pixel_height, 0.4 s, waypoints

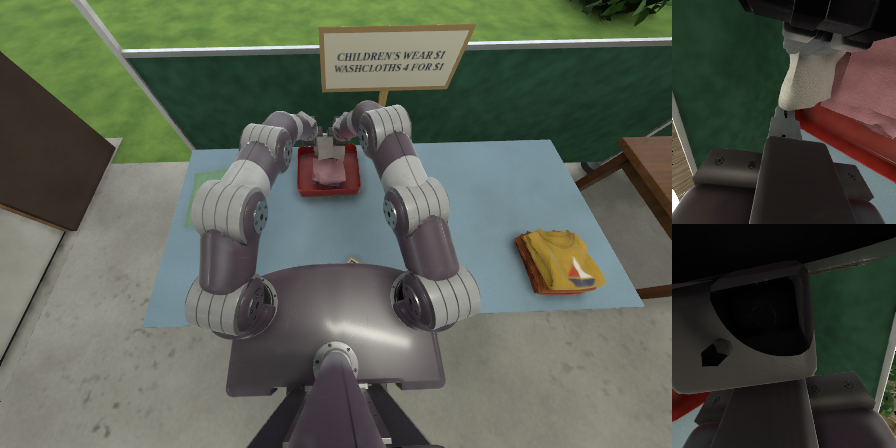R 1 681 703, -14 76 63, -3 -64 77, 2. L -91 683 701, 2 78 63, 2 63 -78, 2. Base. Camera 836, 0 91 42, 100 0 0

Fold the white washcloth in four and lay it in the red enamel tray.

R336144138494500500498 L312145137494500500498 B500500500
